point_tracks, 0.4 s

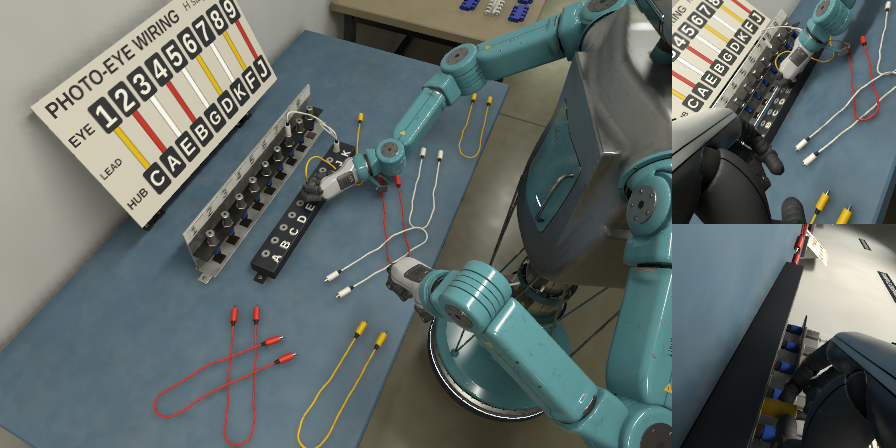R -77 -91 1143, -81 -5 59, -50 58 -64, 0, tips 12 36 105, 19 57 108, 6 45 63. L 123 131 794, 0 60 80, 59 65 -49, 14, tips 17 -26 107, 17 -68 107, 6 -43 75. Base. Camera 909, 0 -60 -80
0: (343.5, 185.8, 1.072)
1: (305.4, 183.5, 1.149)
2: (300.9, 187.9, 1.137)
3: (0.012, 0.036, 0.105)
4: (0.019, 0.057, 0.108)
5: (0.006, 0.045, 0.063)
10: (417.5, 263.1, 0.698)
11: (414.6, 308.3, 0.786)
12: (401.1, 293.4, 0.802)
13: (0.017, -0.026, 0.107)
14: (0.017, -0.068, 0.107)
15: (0.006, -0.043, 0.075)
base: (0.000, 0.000, 0.000)

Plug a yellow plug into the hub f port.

0: (343.9, 186.2, 1.073)
1: (306.0, 183.9, 1.151)
2: (301.5, 188.3, 1.139)
3: (0.018, 0.054, 0.094)
4: (0.022, 0.037, 0.094)
10: (417.1, 262.9, 0.698)
11: (414.2, 308.0, 0.786)
12: (400.9, 293.3, 0.802)
15: (0.006, -0.043, 0.074)
